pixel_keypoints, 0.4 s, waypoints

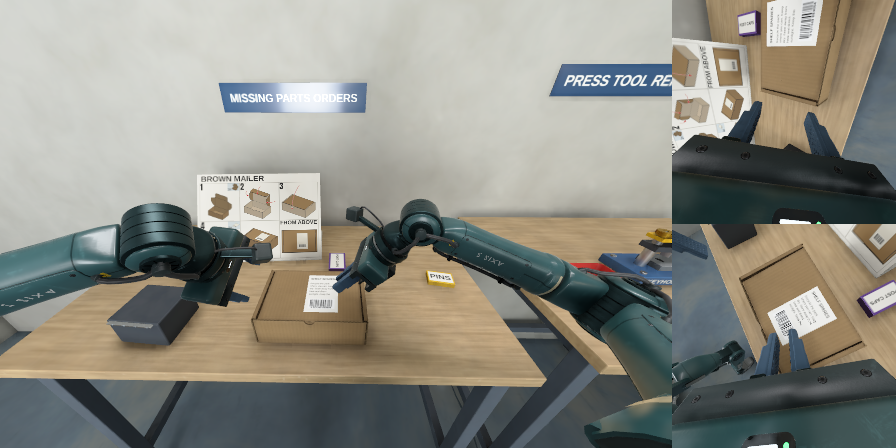R 11 123 470, -60 60 53, 28 -46 84, 15. L -170 106 431, 11 43 89, -17 89 -41, 60. Base. Camera 489, 0 -88 -48

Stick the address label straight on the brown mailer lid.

R593517420541590381545551474 L373554500
